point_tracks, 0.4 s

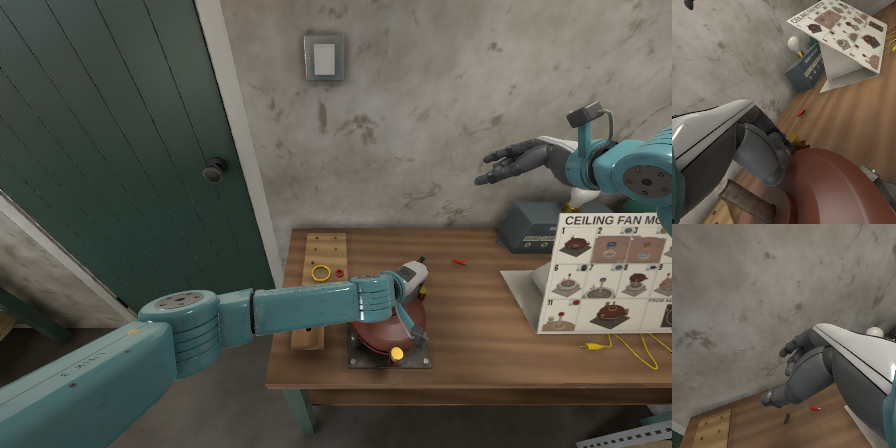R 283 -100 476, -63 17 76, 57 -56 60, 46, tips 15 10 126, 22 87 128, 5 54 111. L 188 161 611, 28 56 78, -60 74 -31, 0, tips 21 -44 80, 18 -43 122, 6 -44 74. Base. Head 0 43. Camera 631, 0 -73 -68
0: (574.3, 142.5, 0.385)
1: (483.7, 176.9, 0.456)
2: (491.5, 161.6, 0.496)
3: (0.015, 0.010, 0.126)
4: (0.022, 0.087, 0.128)
5: (0.005, 0.054, 0.111)
10: (411.1, 269.6, 0.517)
11: (411.7, 293.9, 0.608)
12: (415.9, 287.0, 0.614)
13: (0.021, -0.044, 0.080)
14: (0.018, -0.043, 0.122)
15: (0.006, -0.044, 0.074)
base: (0.000, 0.000, 0.000)
head: (-0.002, 0.750)

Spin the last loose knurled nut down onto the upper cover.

0: (574.0, 142.6, 0.385)
1: (481.9, 180.2, 0.449)
2: (492.7, 159.0, 0.504)
3: (0.015, -0.013, 0.123)
4: (0.016, 0.105, 0.124)
5: (0.006, 0.043, 0.075)
10: (411.1, 269.2, 0.519)
11: (411.6, 293.5, 0.610)
12: (415.9, 286.7, 0.616)
13: (0.022, -0.044, 0.080)
14: (0.016, -0.051, 0.125)
15: (0.006, -0.043, 0.074)
head: (-0.003, 0.748)
